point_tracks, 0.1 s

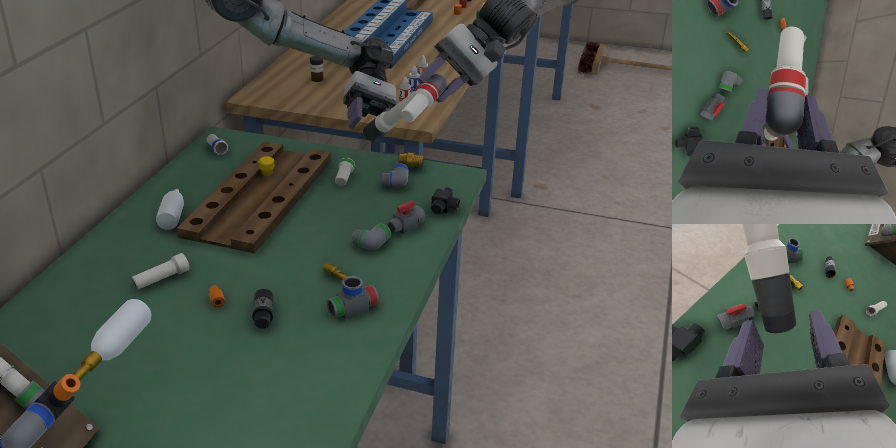R 66 -199 1665, -4 83 -55, -89 -28 -36, 53. L 169 -237 1448, -72 70 3, -69 -71 -14, 34. Base. Camera 1730, -3 -84 -53
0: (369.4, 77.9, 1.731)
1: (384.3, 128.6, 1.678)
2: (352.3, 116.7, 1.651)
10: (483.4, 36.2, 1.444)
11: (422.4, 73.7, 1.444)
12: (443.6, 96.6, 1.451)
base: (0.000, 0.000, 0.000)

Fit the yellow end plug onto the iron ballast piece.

0: (360.6, 65.5, 1.741)
1: (376.6, 117.0, 1.696)
2: (344.9, 106.4, 1.667)
10: (483.9, 35.9, 1.443)
11: (429.2, 80.3, 1.446)
12: (436.9, 88.8, 1.449)
